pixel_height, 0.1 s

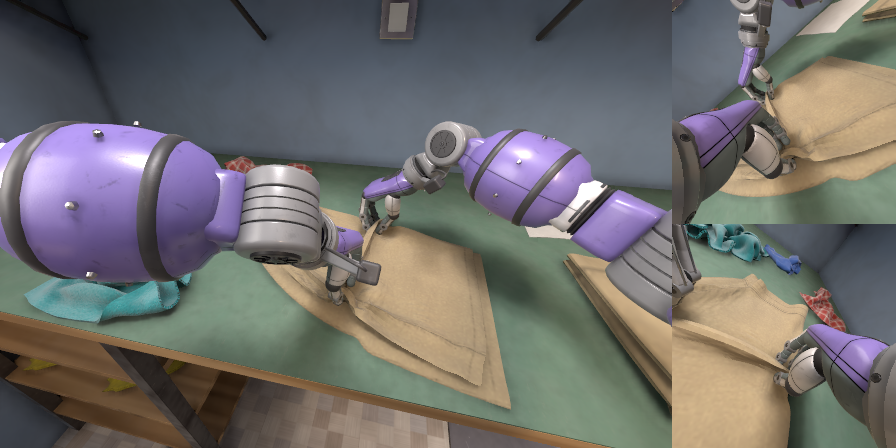R 89 336 466, -1 100 1, -86 -1 51, 2, tips 20 42 122, 28 58 125, 4 59 124, -13 56 123. L 11 317 283, 1 100 2, -41 3 -91, 24, tips 15 -27 124, 21 -66 125, 4 -66 125, -12 -66 122. Base. Head -8 35. Camera 353, 0 57 82, 100 0 0

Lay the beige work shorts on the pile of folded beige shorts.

R377230010499500499498t501532482i492480491m500489495r501499498 L341286040503500499508t500504500i500495500m500495500r500494500 B500500500
